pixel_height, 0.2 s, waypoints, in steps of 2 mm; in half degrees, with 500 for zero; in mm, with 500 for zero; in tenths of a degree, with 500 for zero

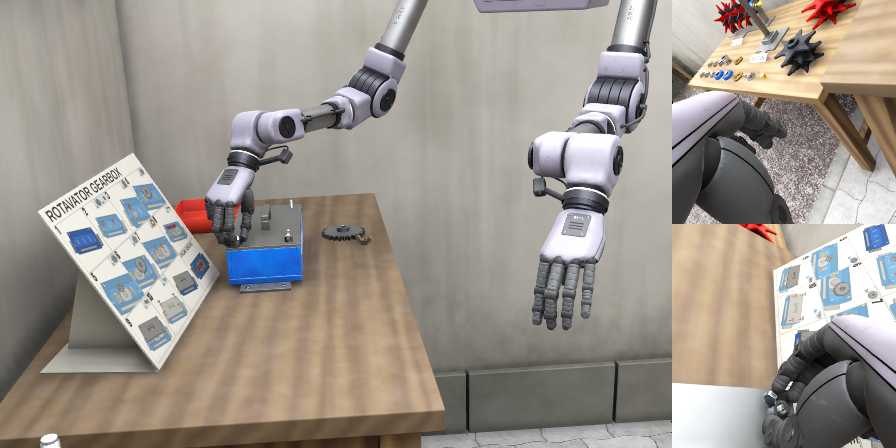R -217 452 1432, 0 100 0, -48 0 -88, 21, tips 16 31 122, 22 67 124, 5 68 123, -11 40 65, -27 37 59. L 301 453 1037, 0 100 0, 55 0 83, 96, tips 15 12 123, 26 -105 124, 5 -106 125, -16 -106 122, -40 -102 103. Base. Camera 1369, -2 29 96, 100 5 0

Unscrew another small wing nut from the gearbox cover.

R221238459500500501523t498483503i500507501m500506502r500500502l500500501 L557303458500500500500 B500500501
